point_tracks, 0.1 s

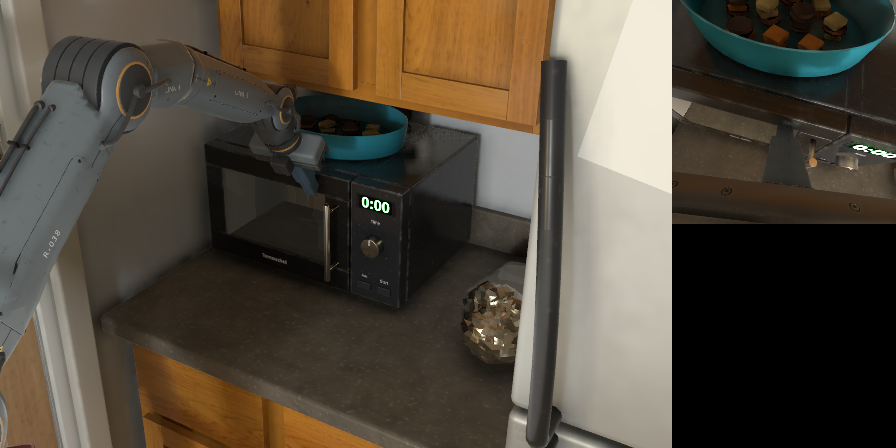R -48 -72 1635, 25 45 86, 91 19 -37, 0. Camera 1797, 0 -89 -46
0: (291.4, 153.1, 1.532)
1: (305.3, 184.6, 1.638)
2: (314.7, 186.4, 1.631)

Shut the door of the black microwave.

0: (285.9, 163.0, 1.509)
1: (298.8, 189.6, 1.622)
2: (315.7, 192.1, 1.609)
